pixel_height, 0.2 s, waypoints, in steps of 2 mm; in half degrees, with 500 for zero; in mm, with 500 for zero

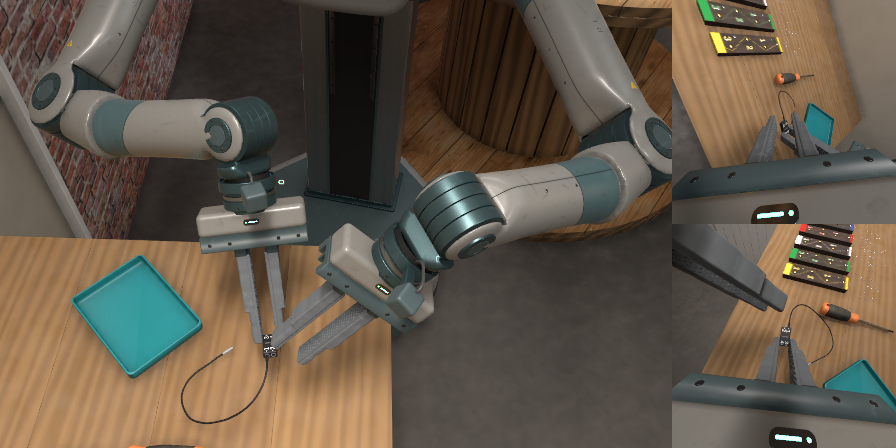R -85 766 405, 11 79 -60, -99 4 -12, 17. L -48 712 358, -66 74 -17, -75 -62 22, 28. Camera 1696, 0 80 60, 100 0 0

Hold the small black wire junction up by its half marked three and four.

R268323472490497498483 L280341490500500500500
